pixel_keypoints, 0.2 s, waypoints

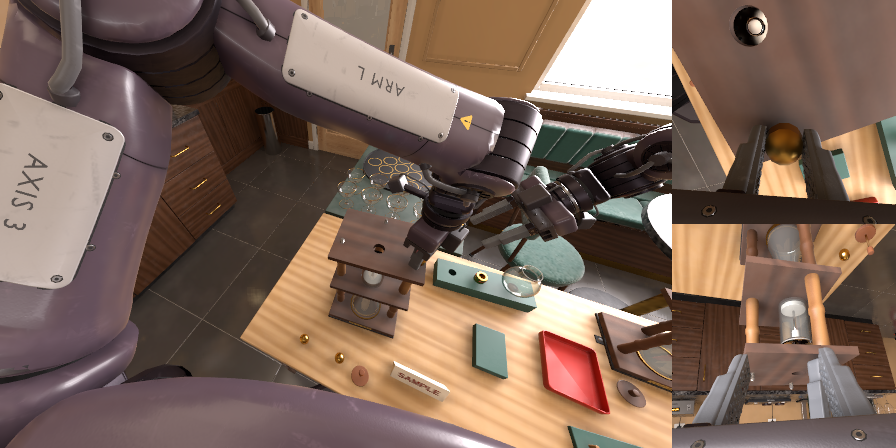R 303 13 460, -71 45 54, -2 75 -66, 52. L 170 68 452, 0 66 75, 72 -53 46, 27. Base. Head 11 49. Camera 745, 0 -65 -76

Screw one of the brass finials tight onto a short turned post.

R717464501 L603488499587547480578550519 B500500500
